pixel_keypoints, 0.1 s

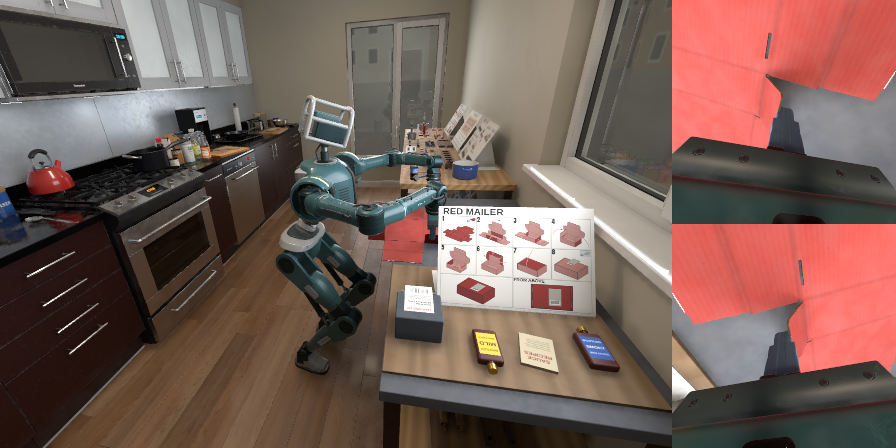R 382 47 1253, 12 80 59, 20 -60 77, 0. L 468 -93 1551, 0 97 23, 24 -23 94, 0. Base. Camera 648, -6 -91 -42

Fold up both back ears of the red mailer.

R596472516595511517594506516 L596434481594470481594471481
